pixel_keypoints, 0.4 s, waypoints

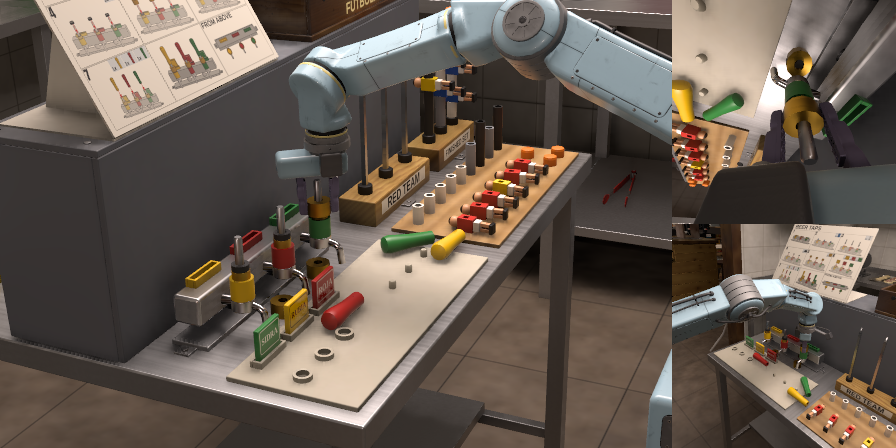R -9 -31 1692, 5 92 39, -99 10 -11, 36. Base. Camera 741, -4 -92 -39

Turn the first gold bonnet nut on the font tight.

R487361493504477484479469502 B500500500
